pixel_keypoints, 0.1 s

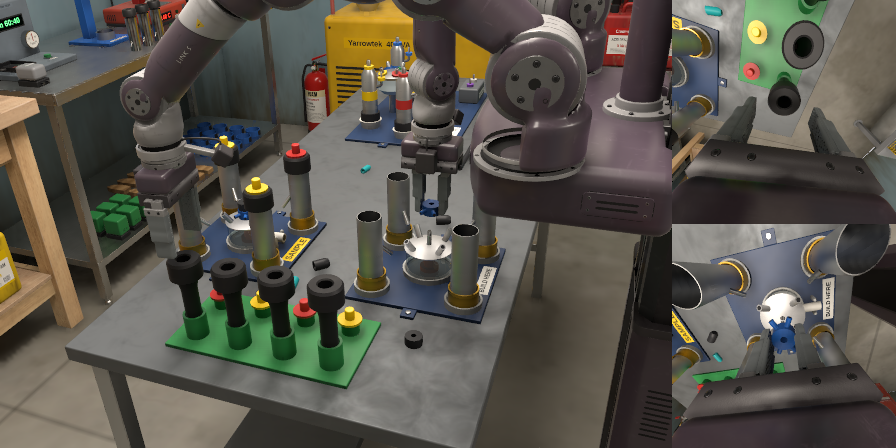R 167 -35 1148, 6 87 48, 92 14 -36, 31. L -239 18 1003, 6 87 48, -27 48 -84, 74. Base. Camera 681, -6 -87 -48

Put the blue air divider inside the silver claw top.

R595374501581467500606473502 L329409500 B500500500
